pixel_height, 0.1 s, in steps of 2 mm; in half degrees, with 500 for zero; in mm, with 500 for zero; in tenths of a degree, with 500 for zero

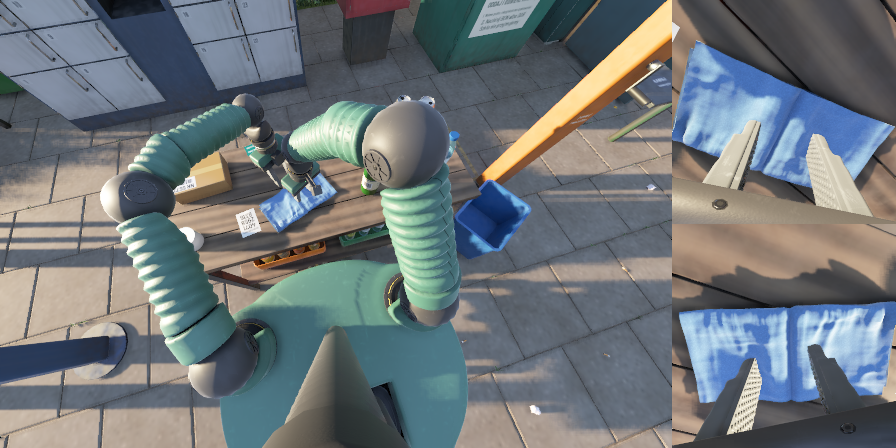R -110 668 371, -9 99 11, -66 2 -75, 45. L -181 668 431, 12 99 -8, 66 -2 75, 44. Base. Camera 1600, 0 93 36, 100 0 0

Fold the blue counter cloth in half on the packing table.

R299191466500514503500 L283175467498514501500 B500500500
